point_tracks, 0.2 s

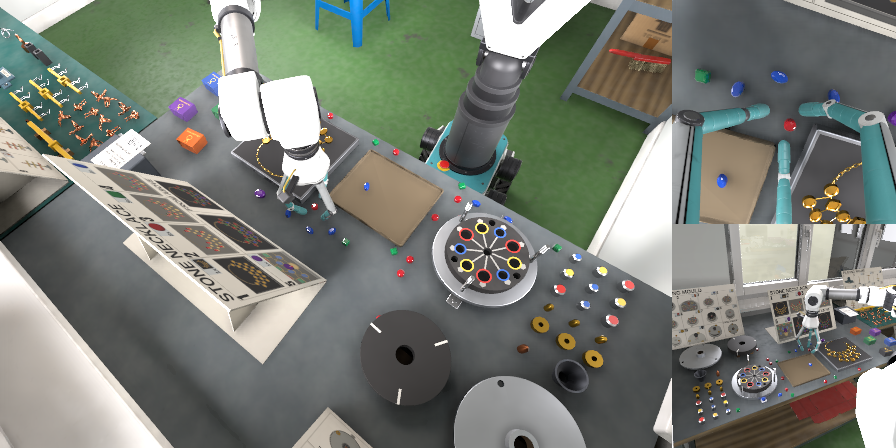R -44 -34 761, 6 46 89, -63 -67 39, 44, tips 0 -26 199, 23 13 200, -28 17 199. Base. Camera 668, -7 -46 -88
0: (307.7, 175.4, 0.655)
1: (324.2, 217.0, 0.748)
2: (306.2, 197.9, 0.773)
3: (0.000, -0.026, 0.199)
4: (0.023, 0.013, 0.200)
5: (-0.028, 0.017, 0.199)
base: (0.000, 0.000, 0.000)

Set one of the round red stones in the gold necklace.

0: (307.6, 174.6, 0.652)
1: (323.7, 216.1, 0.746)
2: (306.5, 197.8, 0.770)
4: (0.023, 0.014, 0.200)
5: (-0.024, 0.015, 0.199)
